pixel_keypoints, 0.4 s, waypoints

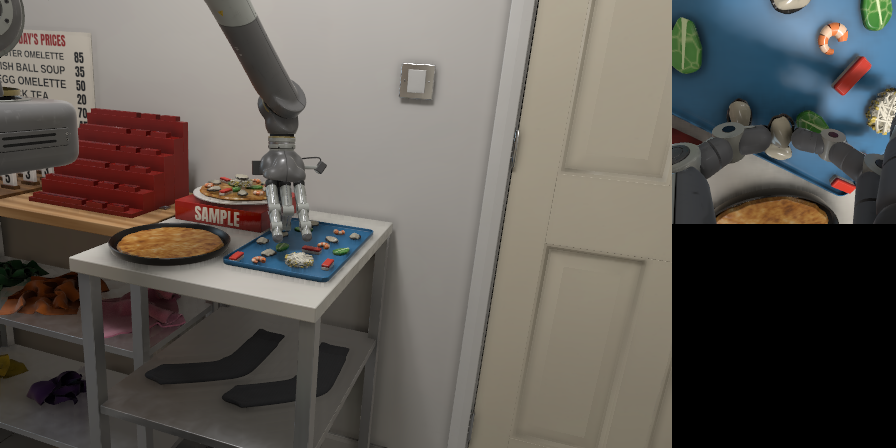R -122 11 1176, -2 99 16, 29 15 -94, 18, tips 0 -24 158, 30 114 166, 0 17 160, -30 114 166. Base. Camera 379, 6 -96 -27

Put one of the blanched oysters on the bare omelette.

R399424448398507443395510452t500501499i500504496m500497499r500504496 B500500500
